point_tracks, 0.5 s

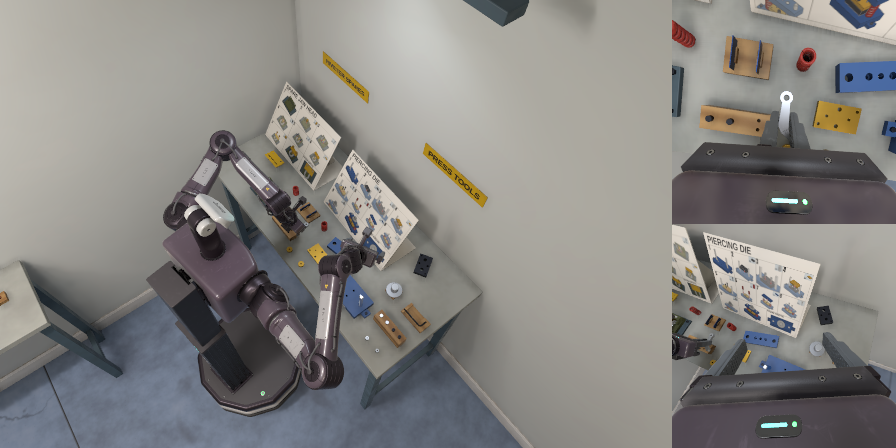R 103 80 1573, 29 -14 95, 89 39 -22, 110. L -150 16 1926, 25 29 92, 66 64 -38, 14. Base. Camera 2591, 1 -52 -85
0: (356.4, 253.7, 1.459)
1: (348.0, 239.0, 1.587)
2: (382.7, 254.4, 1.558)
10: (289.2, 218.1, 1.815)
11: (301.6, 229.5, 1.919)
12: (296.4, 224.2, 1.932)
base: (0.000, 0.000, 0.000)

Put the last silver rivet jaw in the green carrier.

0: (356.1, 253.2, 1.460)
1: (347.8, 238.6, 1.588)
2: (382.5, 253.9, 1.559)
10: (271.4, 196.8, 1.857)
11: (283.4, 208.5, 1.963)
12: (280.6, 205.4, 1.971)
